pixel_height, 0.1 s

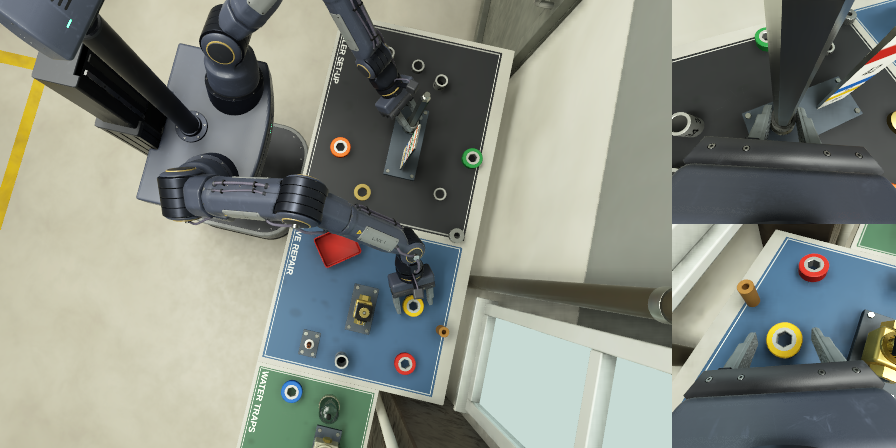R 212 1215 -103, 19 71 -68, -96 0 -27, 78. L 212 1192 397, 54 70 -46, -65 1 -76, 35. Base. Camera 1252, 0 100 9, 100 0 0

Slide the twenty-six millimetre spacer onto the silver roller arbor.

R413304025 L411122053500500500494 B500500500
